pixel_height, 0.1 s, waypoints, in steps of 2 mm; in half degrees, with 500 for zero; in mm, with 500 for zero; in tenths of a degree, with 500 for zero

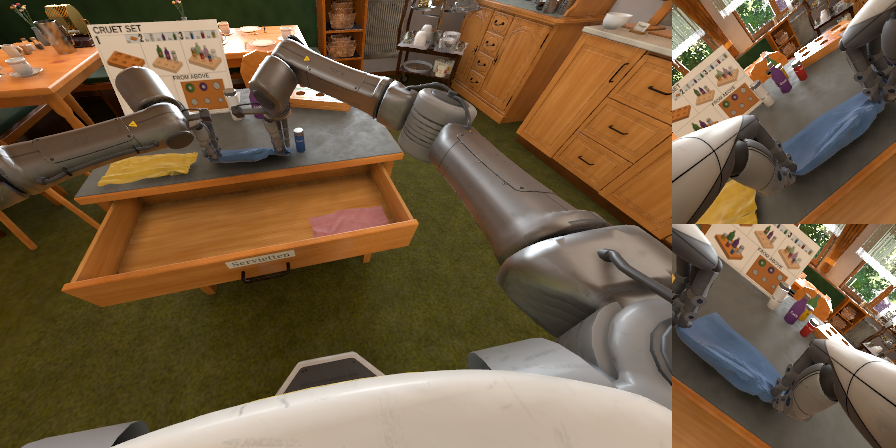R -175 394 614, 0 100 1, -26 -1 96, 0, tips 17 41 135, 26 54 136, 5 53 135, -11 52 131. L -357 393 571, 0 100 1, 12 1 -99, 0, tips 17 -43 135, 26 -54 136, 5 -51 134, -11 -52 131. Base. Camera 1253, 0 79 62, 100 0 0

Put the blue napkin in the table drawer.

R277140438499500500500t504534484i494481491m500492496r500501500 L211148438501500500500t504467484i494520491m501507496r500499500 B500500500
